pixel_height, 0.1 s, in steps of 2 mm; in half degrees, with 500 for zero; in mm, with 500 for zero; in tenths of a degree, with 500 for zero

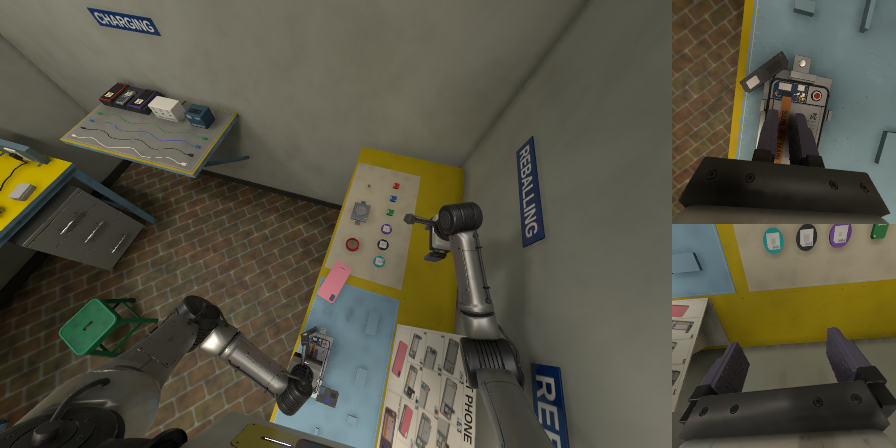R 301 659 257, -1 100 1, 19 -1 98, 94. L -86 890 -65, 14 88 44, 96 -1 -29, 17. Base. Camera 1799, 0 90 44, 100 0 0

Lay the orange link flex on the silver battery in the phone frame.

R430242570 L309354459500500500500 B500500500
